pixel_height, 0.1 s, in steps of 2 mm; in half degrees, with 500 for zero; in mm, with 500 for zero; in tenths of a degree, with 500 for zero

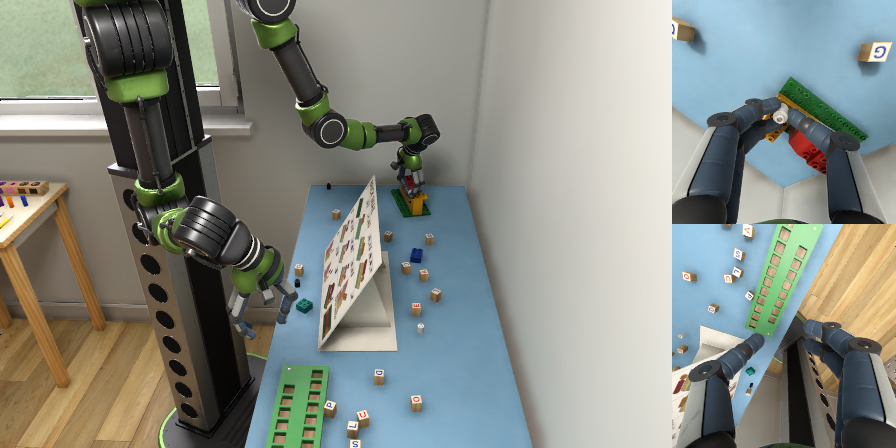R -150 655 730, 1 100 0, -90 1 -43, 43, tips 0 -31 145, 12 30 147, -12 30 147. L 217 861 1581, 5 99 -9, -62 10 78, 3, tips 0 11 144, 12 -12 146, -12 -8 146. Base. Camera 1693, -2 53 85, 100 3 0

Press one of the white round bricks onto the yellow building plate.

R264321519500500500501t500500500i500501500m500501500 L409190416502500501497t500491496i500511495m500504498 B500500500
